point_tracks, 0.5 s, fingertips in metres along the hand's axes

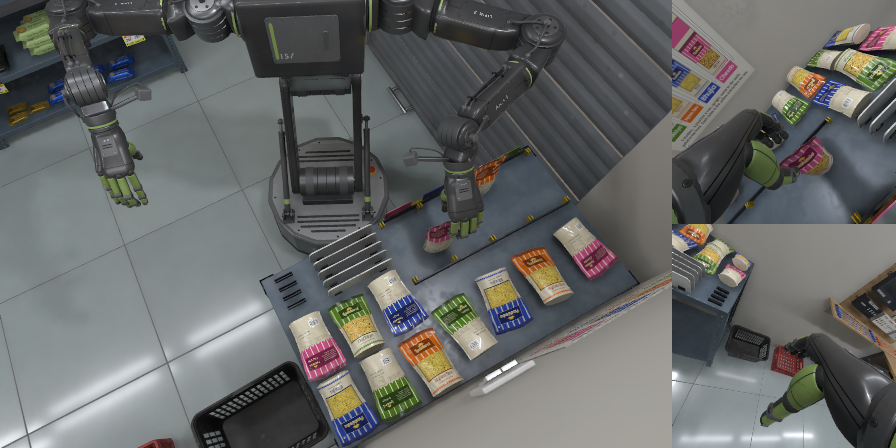R -445 -104 1068, 5 38 92, 21 90 -38, 96, tips 15 -12 123, 21 106 124, 4 106 125, -13 107 122, -28 104 102. L 261 -9 1085, 4 38 92, -21 -90 39, 46, tips 15 -16 124, 21 -77 125, 4 -77 125, -13 -77 122, -27 -79 110. Base. Camera 1170, -4 -39 -92
0: (113.3, 149.7, 0.957)
1: (137.7, 155.6, 1.090)
2: (140.2, 199.8, 1.046)
3 thumb: (0.015, -0.012, 0.123)
4 index: (0.021, 0.106, 0.124)
5 middle: (0.004, 0.106, 0.125)
6 ring: (-0.013, 0.107, 0.122)
7 little: (-0.028, 0.104, 0.102)
10: (458.6, 196.4, 0.974)
11: (443.9, 206.5, 1.097)
12: (452.6, 232.1, 1.072)
13 thumb: (0.015, -0.016, 0.124)
14 index: (0.021, -0.077, 0.125)
15 middle: (0.004, -0.077, 0.125)
16 ring: (-0.013, -0.077, 0.122)
17 little: (-0.027, -0.079, 0.110)
base: (0.000, 0.000, 0.000)

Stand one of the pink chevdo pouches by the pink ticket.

0: (113.2, 149.7, 0.957)
1: (137.7, 155.6, 1.090)
2: (140.1, 199.9, 1.046)
10: (454.1, 206.0, 1.020)
11: (440.5, 214.6, 1.144)
12: (448.6, 239.4, 1.118)
13 thumb: (0.015, -0.016, 0.125)
15 middle: (0.004, -0.078, 0.125)
